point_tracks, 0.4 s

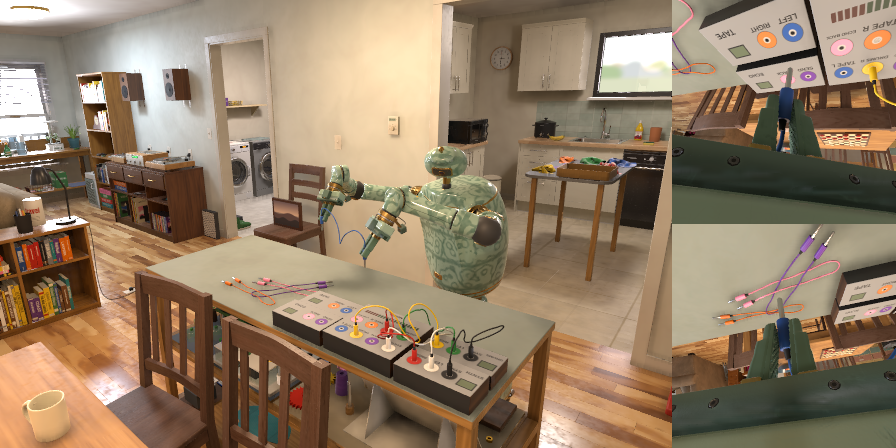R -54 -23 1908, -35 91 -22, 77 14 -62, 13. L 94 95 1504, -52 85 8, 26 25 -93, 13. Base. Camera 758, -3 -96 -28
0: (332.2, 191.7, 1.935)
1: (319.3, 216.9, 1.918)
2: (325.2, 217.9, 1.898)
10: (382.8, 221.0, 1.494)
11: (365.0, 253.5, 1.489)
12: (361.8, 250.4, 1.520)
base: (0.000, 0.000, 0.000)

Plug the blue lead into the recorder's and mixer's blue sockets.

0: (332.0, 191.9, 1.934)
1: (320.2, 217.3, 1.914)
2: (323.9, 217.9, 1.901)
10: (382.7, 221.3, 1.494)
11: (364.2, 253.2, 1.494)
12: (362.2, 251.2, 1.513)
base: (0.027, 0.014, 0.093)
